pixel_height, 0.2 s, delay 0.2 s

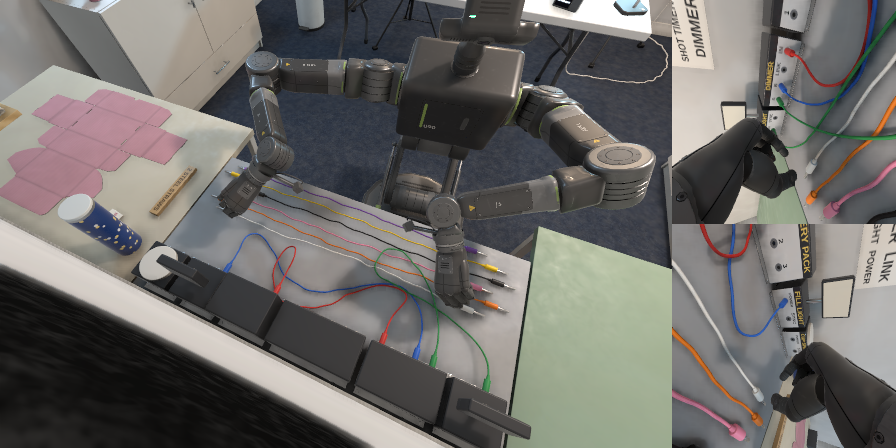R -318 722 469, -62 74 25, -38 0 -92, 11, tips 15 28 124, 15 66 125, 7 43 74, -10 40 66, -21 39 59. L 274 721 201, 60 74 -31, 46 0 89, 12, tips 15 -28 124, 15 -65 126, 6 -44 74, -10 -40 66, -21 -39 59. Base. Camera 789, -3 87 49, 100 3 0

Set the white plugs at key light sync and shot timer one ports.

R229204063500503500499t500500500i500500500m500500500r500500500l500500500 L459296064500497500501t500500500i500500500m500500500r500500500l500500499 B500500500
